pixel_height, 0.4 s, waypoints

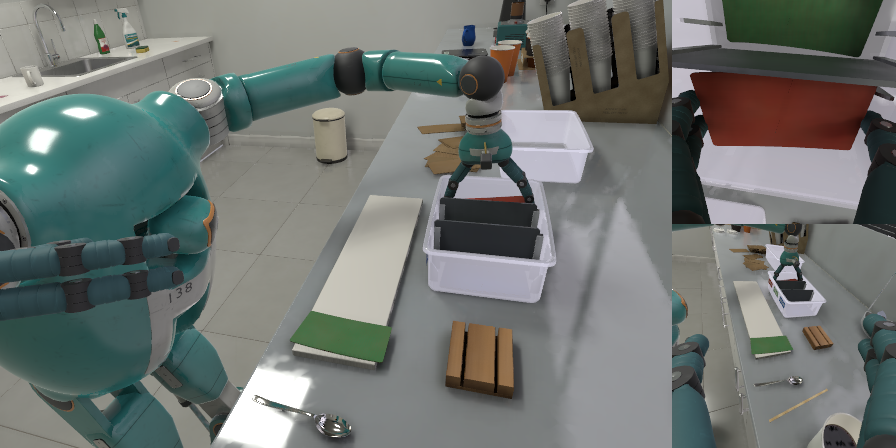R -191 188 293, 64 29 71, 77 -25 -58, 126, tips 0 -75 146, 12 74 147, -12 74 147. L 257 425 758, 13 99 -4, -95 13 29, 126, tips 0 74 145, 12 -76 146, -12 -74 147. Base. Camera 482, -4 51 86, 100 8 0

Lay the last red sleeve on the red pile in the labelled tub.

R110255292 L486208045500500500500t500502500i500498499m500498499 B500500500
